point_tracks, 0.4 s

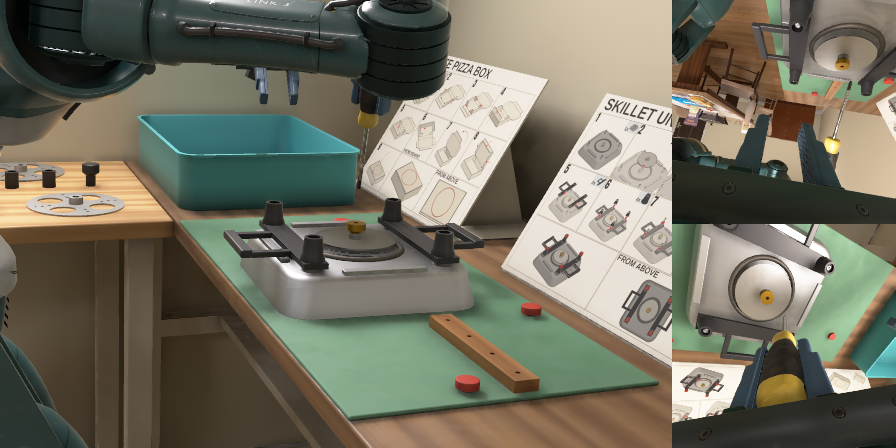R 45 -161 1327, -10 80 59, -79 -43 45, 29. L -81 -183 1445, 10 77 -63, 99 1 17, 31. Base. Camera 1241, 6 -97 -25
0: (382.5, 12.0, 1.256)
1: (385.5, 105.1, 1.316)
2: (355.2, 90.9, 1.338)
10: (272.2, 36.8, 1.520)
11: (295.5, 93.6, 1.449)
12: (259.6, 92.4, 1.441)
base: (0.000, 0.000, 0.000)

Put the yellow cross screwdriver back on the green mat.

0: (367.1, 17.0, 1.254)
1: (361.8, 99.6, 1.332)
2: (346.5, 96.8, 1.333)
10: (272.1, 36.8, 1.520)
11: (295.4, 93.5, 1.449)
12: (259.5, 92.4, 1.441)
base: (0.000, 0.000, -0.001)
